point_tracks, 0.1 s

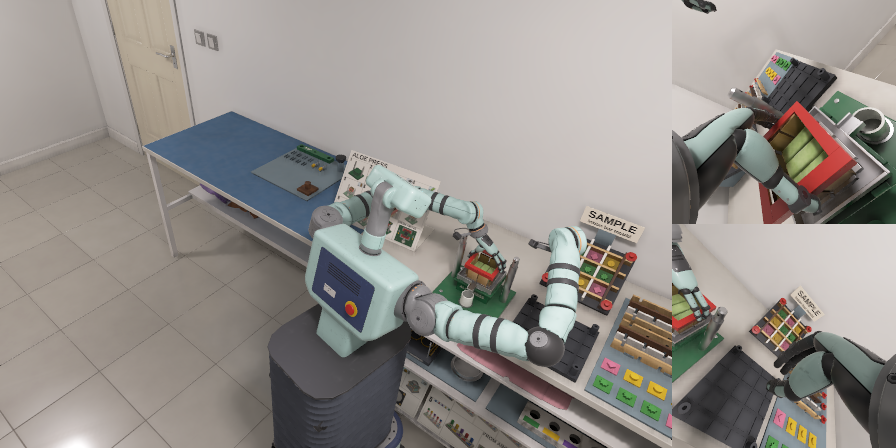R 647 140 1374, -3 80 60, 69 -42 59, 17, tips 13 24 105, 20 54 105, 5 54 105. L 525 140 1650, 2 77 64, -78 -39 49, 81, tips 13 20 98, 18 -99 99, 4 -98 101. Base. Camera 1240, 3 -79 -61
0: (569.1, 239.0, 1.302)
1: (552.9, 273.9, 1.363)
2: (558.2, 267.8, 1.385)
3: (0.013, 0.024, 0.105)
4: (0.020, 0.054, 0.105)
5: (0.005, 0.054, 0.105)
10: (490.7, 237.3, 1.573)
11: (471.1, 256.7, 1.674)
12: (497.9, 268.9, 1.625)
13: (0.013, 0.020, 0.098)
14: (0.018, -0.099, 0.099)
15: (0.004, -0.098, 0.101)
base: (0.000, 0.000, 0.000)

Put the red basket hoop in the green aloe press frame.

0: (569.2, 239.1, 1.302)
1: (552.9, 273.9, 1.363)
2: (558.3, 267.8, 1.386)
10: (490.4, 238.4, 1.576)
11: (470.8, 257.7, 1.678)
12: (497.6, 269.9, 1.629)
13: (0.012, 0.015, 0.100)
14: (0.018, -0.093, 0.101)
15: (0.003, -0.092, 0.103)
